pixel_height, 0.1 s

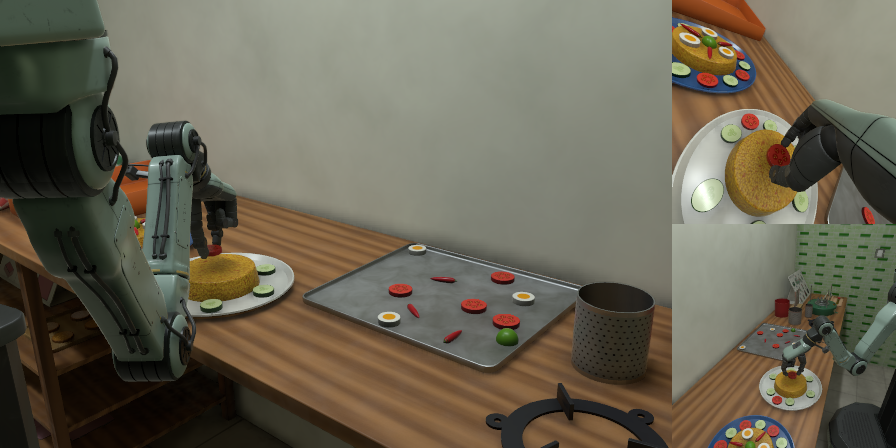R -264 452 1218, 1 100 0, 27 -1 96, 21, tips 20 28 148, 20 85 150, 8 52 83, -13 50 73. Base. Camera 547, -1 33 95, 100 4 0

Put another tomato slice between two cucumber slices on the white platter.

R184247090500489501486t500504499i500497500m500500500r500500501 B500500500
